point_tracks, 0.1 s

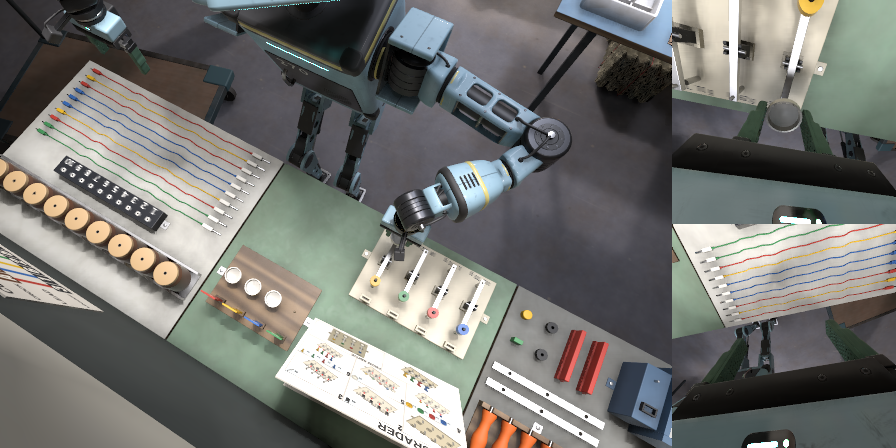R -489 -382 888, 1 31 95, -88 -46 15, 110. L 168 35 1031, 1 31 95, -87 -47 16, 47. Base. Camera 1107, 0 -31 -95
0: (90.1, 13.5, 0.774)
1: (144.6, 67.8, 0.878)
2: (99.7, 45.6, 0.898)
10: (405.7, 222.2, 0.917)
11: (387.0, 230.3, 1.036)
12: (409.4, 242.2, 1.026)
base: (0.000, 0.000, 0.000)

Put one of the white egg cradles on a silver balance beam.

0: (90.4, 13.4, 0.774)
1: (144.8, 67.7, 0.878)
2: (99.9, 45.5, 0.898)
10: (406.4, 221.1, 0.918)
11: (389.3, 230.2, 1.037)
12: (408.4, 240.4, 1.028)
